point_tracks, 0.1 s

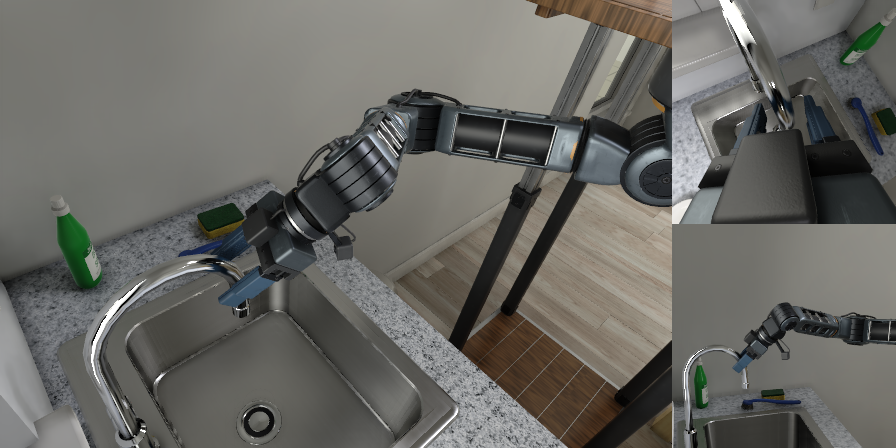R -142 69 590, -75 56 34, -33 -77 54, 56. Camera 747, 8 -74 -67
0: (292.6, 223.9, 0.549)
1: (232.6, 300.1, 0.569)
2: (221.0, 252.0, 0.610)

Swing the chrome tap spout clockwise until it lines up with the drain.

0: (305.8, 214.0, 0.542)
1: (248.0, 304.6, 0.552)
2: (229.1, 232.3, 0.613)
